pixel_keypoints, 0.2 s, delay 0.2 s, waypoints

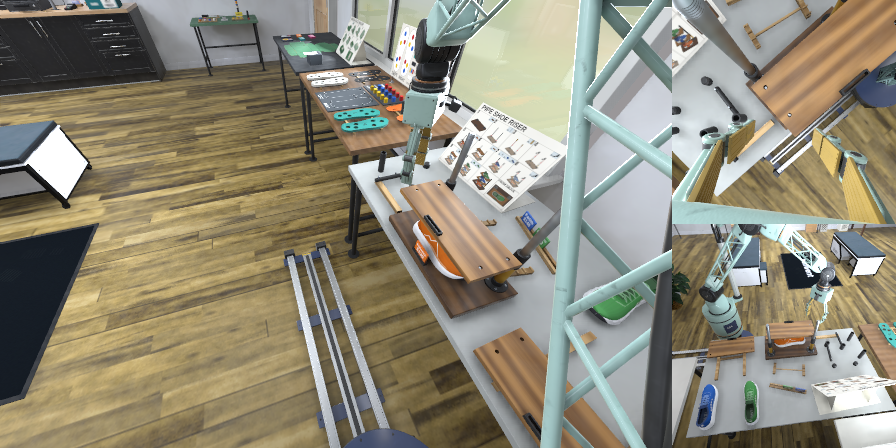R 253 -181 806, 6 70 71, -52 63 -57, 111. Base. Head 37 48. Camera 731, 0 -67 -74

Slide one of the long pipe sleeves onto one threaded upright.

R566350605563389579564406617 B500500500 E495500
